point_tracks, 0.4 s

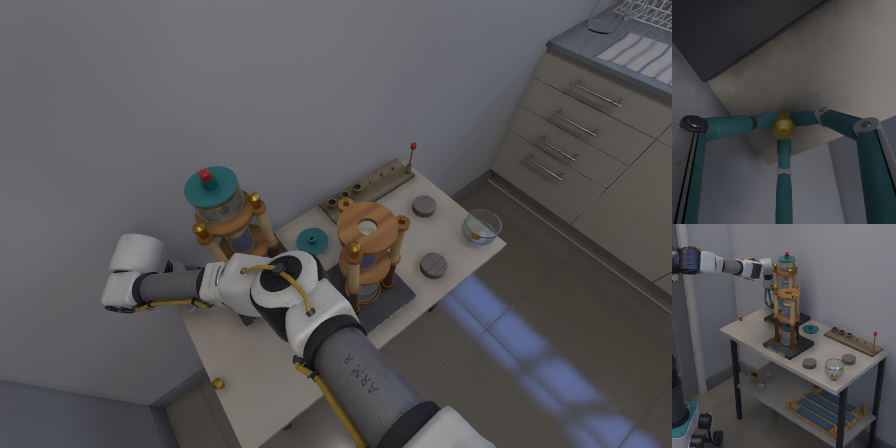R -387 196 871, -4 46 89, -41 80 -43, 12, tips 0 -13 198, 11 6 198, -11 6 198. Base. Camera 835, -4 -56 -83
0: (173.9, 282.2, 0.765)
1: (195.4, 290.1, 0.878)
2: (188.2, 300.8, 0.864)
3: (0.000, -0.013, 0.198)
4: (0.011, 0.006, 0.198)
5: (-0.011, 0.006, 0.198)
base: (0.000, 0.000, 0.000)

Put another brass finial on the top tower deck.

0: (169.0, 277.7, 0.745)
1: (190.2, 288.4, 0.855)
2: (185.6, 295.2, 0.847)
3: (0.000, 0.001, 0.193)
4: (-0.007, -0.004, 0.190)
5: (0.007, -0.004, 0.190)
